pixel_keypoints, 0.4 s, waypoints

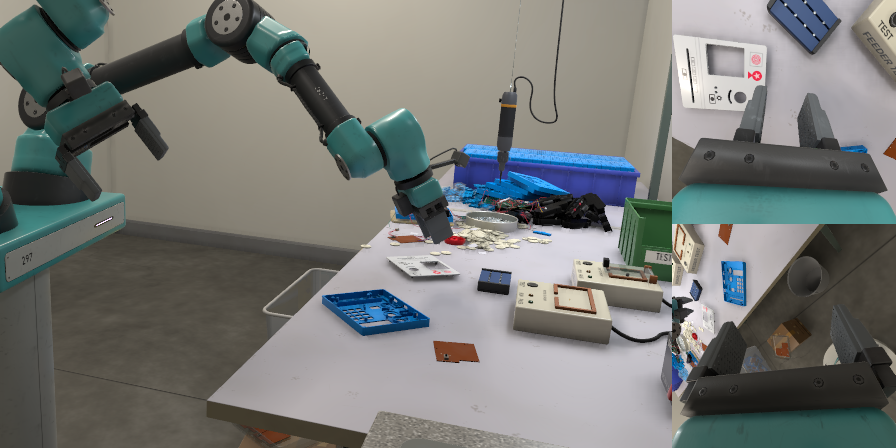R -273 -73 873, 60 80 7, -67 55 -50, 94. L 182 12 1215, 42 85 31, 24 23 -94, 37. Camera 384, 6 -97 -23

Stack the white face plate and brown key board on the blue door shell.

L568413594596500588579487597
